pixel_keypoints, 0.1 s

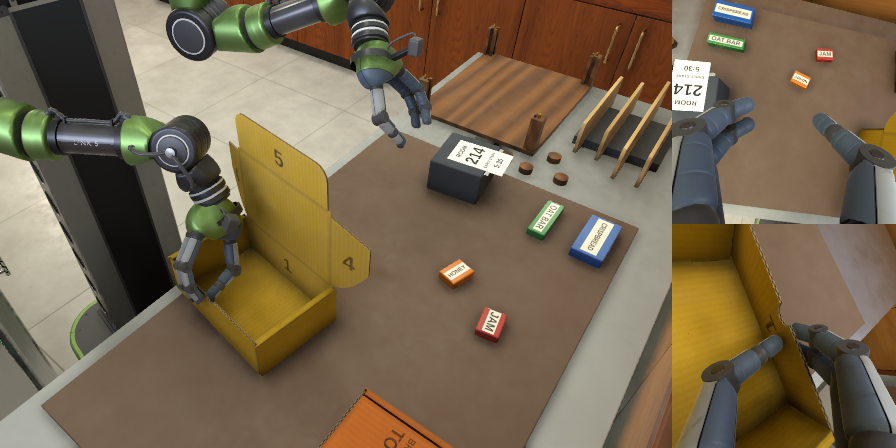R -207 108 844, -13 99 -3, -79 -12 -59, 7, tips 0 -10 144, 12 14 147, -12 14 147. L 122 -160 888, 49 82 30, -54 55 -64, 59, tips 0 39 145, 12 -37 146, -12 -38 146. Base. Camera 733, 0 -73 -68

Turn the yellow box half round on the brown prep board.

R379489500383601507355599493t500488501i500507500m500509499 L539257500560372498583339502t500500500i500500500m500500500 B500500500
